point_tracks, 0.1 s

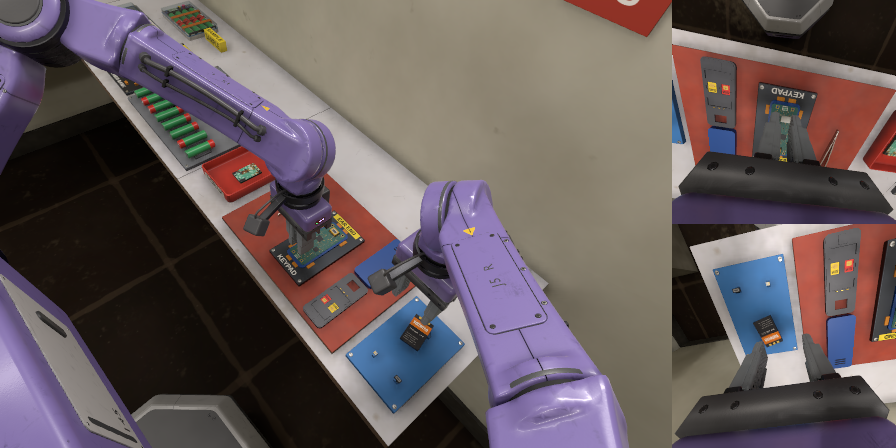R 121 117 601, -6 60 80, -64 -64 43, 50. L -60 29 677, -6 60 80, -64 -64 43, 15. Base. Camera 1406, 6 -60 -80
0: (435.5, 257.9, 0.505)
1: (431.7, 316.6, 0.586)
2: (398.1, 283.5, 0.616)
10: (299.3, 194.0, 0.581)
11: (294.2, 233.2, 0.685)
12: (306.4, 246.5, 0.670)
base: (0.000, 0.000, 0.000)

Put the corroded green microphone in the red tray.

0: (435.6, 258.0, 0.505)
1: (431.6, 316.7, 0.585)
2: (398.1, 283.5, 0.616)
10: (299.5, 198.9, 0.590)
11: (294.4, 236.9, 0.694)
12: (306.4, 250.1, 0.679)
base: (0.000, 0.000, 0.001)
